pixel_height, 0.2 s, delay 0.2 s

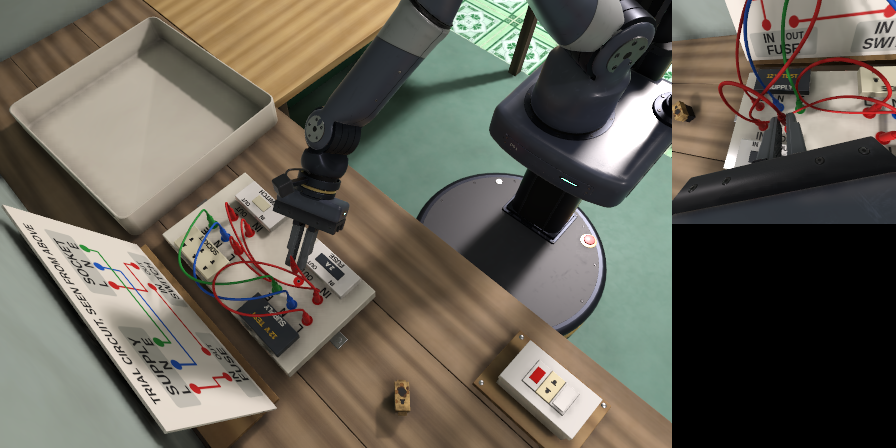R -109 763 383, -31 70 -64, -90 0 44, 9. Camera 853, -5 86 51, 100 6 0

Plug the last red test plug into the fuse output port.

R297264069500500500491
